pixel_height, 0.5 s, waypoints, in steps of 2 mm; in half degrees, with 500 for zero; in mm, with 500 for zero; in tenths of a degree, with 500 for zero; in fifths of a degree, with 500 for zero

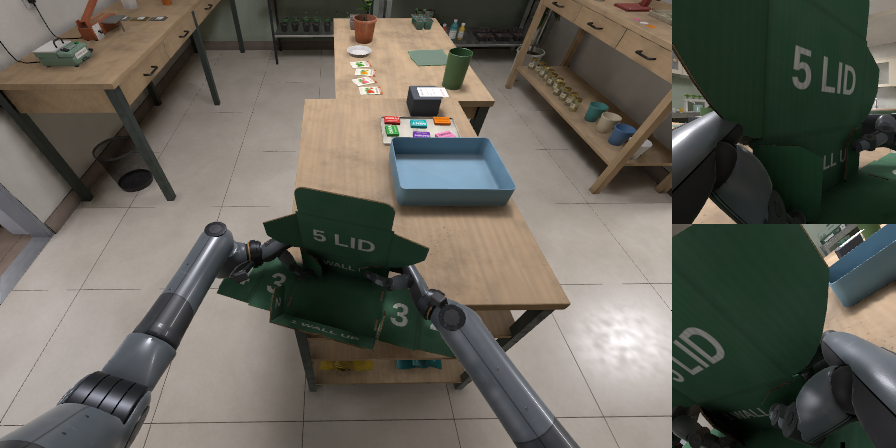R 79 603 387, -94 25 23, 23 0 97, 5, tips 18 39 121, 25 59 123, 6 61 123, -14 62 121. L -43 621 432, 81 57 -15, -51 55 -66, 56, tips 12 -10 120, 27 -83 125, 6 -83 125, -16 -83 121. Base. Head 0 49. Camera 1438, 0 75 66, 100 0 0

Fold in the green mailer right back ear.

R370267417499494500495t502521491i499487495m500494498r500496498 L317258409497499500510t492510498i500500500m500500500r500500500
